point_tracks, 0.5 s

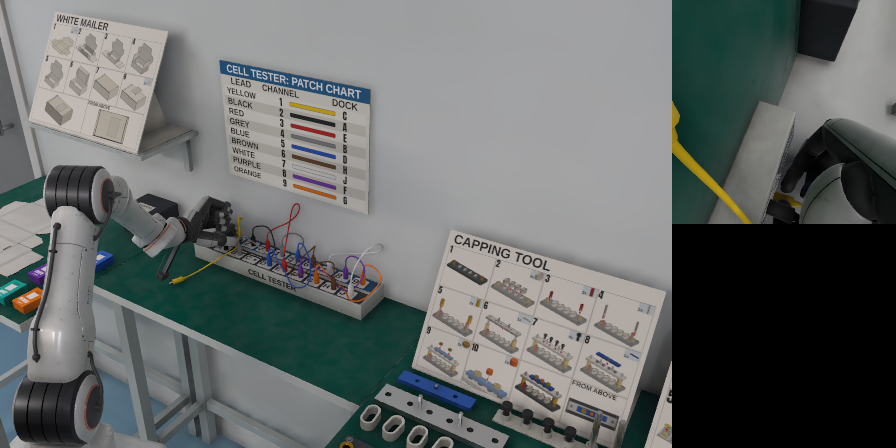R -252 31 1846, 86 19 46, -33 -47 82, 2, tips 24 50 154, 26 83 156, 9 63 100, -14 56 88, -31 57 81. Base. Camera 983, -1 -87 -49
0: (197.3, 226.1, 1.790)
1: (241.4, 236.7, 1.837)
2: (239.5, 232.7, 1.855)
3: (0.024, 0.050, 0.154)
4: (0.026, 0.083, 0.156)
5: (0.009, 0.063, 0.100)
6: (-0.014, 0.056, 0.088)
7: (-0.031, 0.057, 0.081)
base: (0.000, 0.000, 0.000)

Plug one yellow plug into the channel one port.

0: (190.5, 212.0, 1.755)
1: (233.1, 227.9, 1.810)
2: (230.5, 222.2, 1.832)
3: (0.025, 0.044, 0.155)
4: (0.025, 0.086, 0.156)
5: (0.008, 0.062, 0.105)
6: (-0.014, 0.057, 0.094)
7: (-0.030, 0.056, 0.085)
